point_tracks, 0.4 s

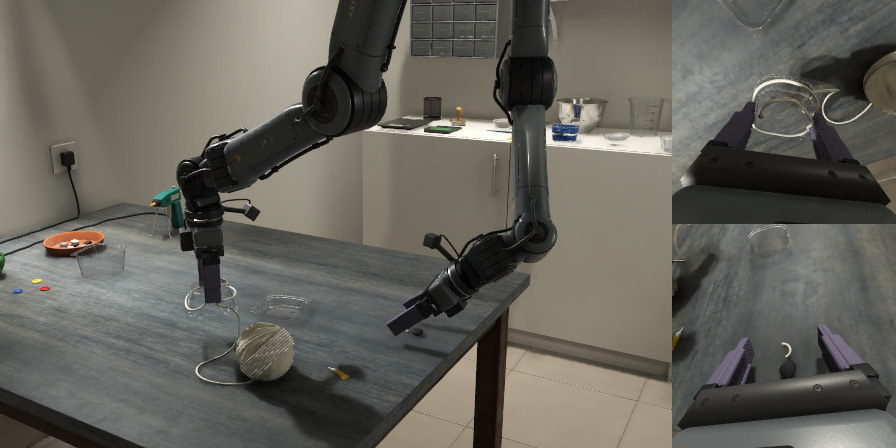R 129 173 1361, -69 54 48, 39 -28 88, 88. L -231 116 1325, 2 96 29, 29 27 -92, 76. Base. Camera 592, -2 -96 -29
0: (452.8, 283.1, 1.304)
1: (394.3, 326.5, 1.314)
2: (412.0, 304.2, 1.409)
10: (204.3, 223.4, 1.290)
11: (212.2, 295.8, 1.281)
12: (205.5, 277.4, 1.369)
base: (0.000, 0.000, 0.000)

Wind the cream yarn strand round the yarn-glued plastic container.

0: (452.8, 283.1, 1.304)
1: (394.2, 326.5, 1.314)
2: (412.0, 304.2, 1.409)
10: (200.8, 178.0, 1.297)
11: (208.9, 249.5, 1.289)
12: (202.1, 234.5, 1.374)
